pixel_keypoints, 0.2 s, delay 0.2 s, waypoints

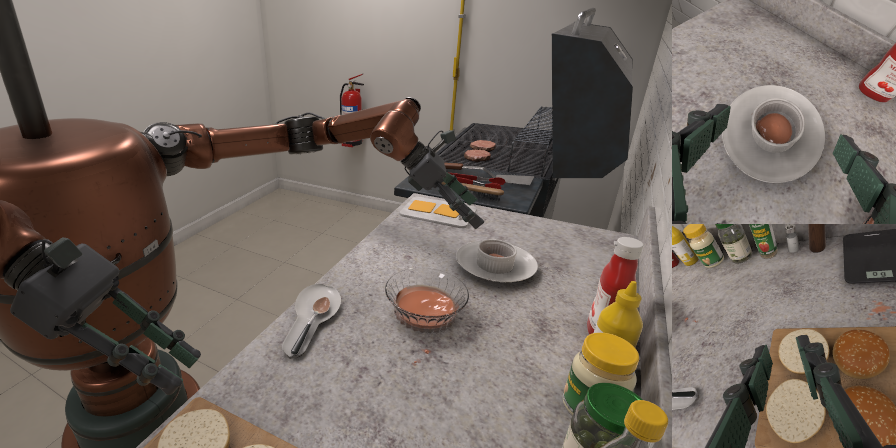R -201 173 530, 77 63 13, -23 45 -86, 31. L 323 -32 1008, 75 63 19, -16 46 -87, 114. Camera 1506, -3 -89 -46

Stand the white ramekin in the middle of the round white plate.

R257619500 L591409490630477493624445488
